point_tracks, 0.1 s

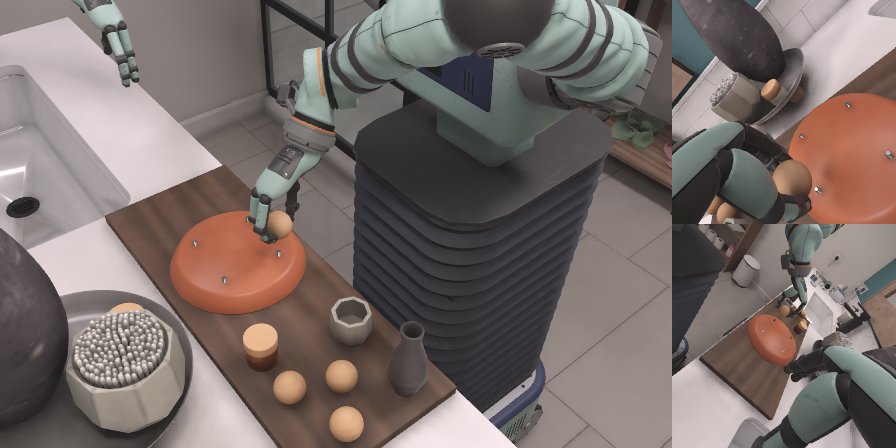R -321 -239 994, -1 74 68, 55 57 -61, 81, tips 13 -10 103, 18 89 104, 3 90 105. L -76 0 882, 0 74 68, 62 -53 58, 30, tips 12 -18 104, 18 -61 105, 3 -60 105. Base. Camera 696, 0 -74 -68
0: (99.4, -17.9, 0.913)
1: (106.4, 47.6, 1.025)
2: (130.5, 76.3, 0.963)
3: (0.013, -0.010, 0.103)
4: (0.018, 0.089, 0.104)
5: (0.003, 0.090, 0.105)
10: (271.5, 148.7, 0.801)
11: (289.4, 212.9, 0.897)
12: (264.1, 233.1, 0.868)
13: (0.012, -0.018, 0.104)
14: (0.018, -0.061, 0.105)
15: (0.003, -0.060, 0.105)
base: (0.000, 0.000, 0.000)

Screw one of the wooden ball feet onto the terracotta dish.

0: (99.4, -17.9, 0.913)
1: (106.4, 47.5, 1.025)
2: (130.6, 76.3, 0.963)
10: (271.2, 147.9, 0.801)
11: (285.8, 215.2, 0.892)
12: (267.6, 229.3, 0.872)
13: (0.014, -0.035, 0.100)
14: (0.018, -0.049, 0.102)
15: (0.003, -0.054, 0.103)
